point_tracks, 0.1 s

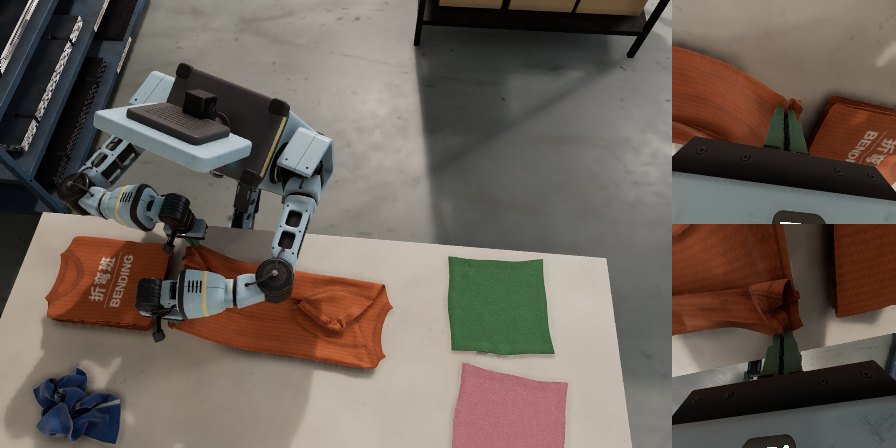R -429 55 1616, 2 45 89, -99 -9 7, 3. L -456 270 1508, 2 45 89, -99 -10 7, 4. Base. Camera 2418, -3 -46 -89
0: (182.5, 223.5, 1.509)
1: (197.2, 241.6, 1.615)
2: (189.9, 240.9, 1.617)
10: (160.6, 305.1, 1.400)
11: (169.7, 317.8, 1.509)
12: (177.9, 318.7, 1.507)
base: (0.000, 0.000, 0.000)

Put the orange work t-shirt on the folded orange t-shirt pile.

0: (182.2, 223.5, 1.509)
1: (197.4, 241.6, 1.615)
2: (189.1, 240.8, 1.617)
10: (160.4, 305.1, 1.401)
11: (170.1, 317.9, 1.508)
12: (177.0, 318.6, 1.507)
base: (0.003, -0.007, 0.000)
